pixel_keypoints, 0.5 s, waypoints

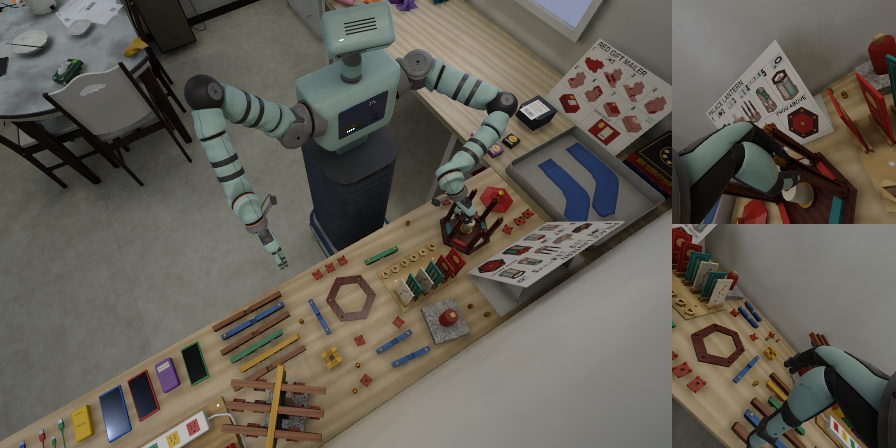R -184 88 1052, 4 44 90, 51 76 -40, 81, tips 13 -10 103, 18 89 104, 3 90 105. L 444 -15 1197, 5 46 89, -84 -46 29, 5, tips 13 -28 104, 13 -54 105, 5 -37 53. Base. Camera 2052, -4 -44 -90

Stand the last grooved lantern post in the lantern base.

R432517500434522500448560500 L633468508621493506625496509t501489496i502511497m500500500 B500500500
